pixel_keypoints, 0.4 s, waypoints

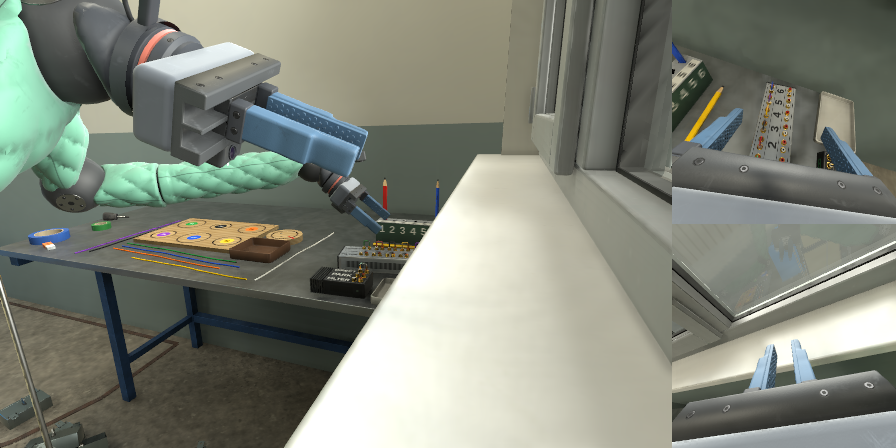R 5 -52 269, 92 38 -5, -26 50 -83, 21. L 103 -8 924, 76 65 -4, -28 27 -92, 109. Camera 367, -4 -96 -27

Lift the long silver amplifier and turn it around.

R366250538510376505487387496 L502463515536525515544500521
